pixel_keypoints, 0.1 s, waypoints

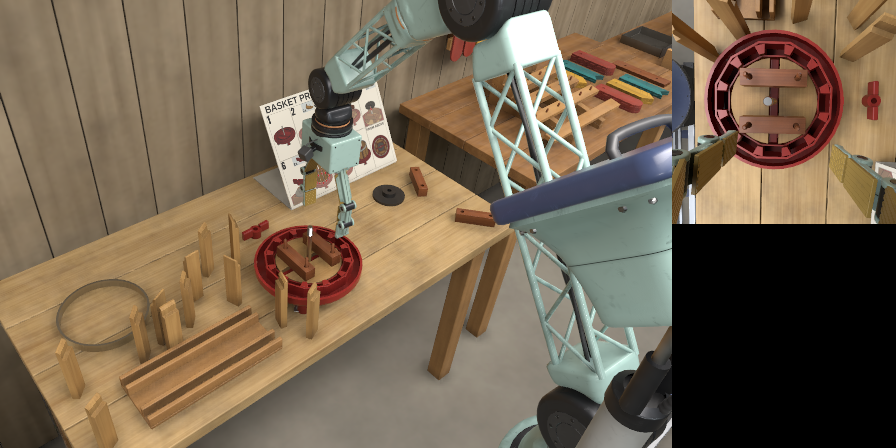R -26 -24 1468, -7 77 64, -57 -55 61, 128. Base. Camera 1096, 6 -76 -64

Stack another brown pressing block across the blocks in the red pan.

R523400564534483560506435562 B500500500
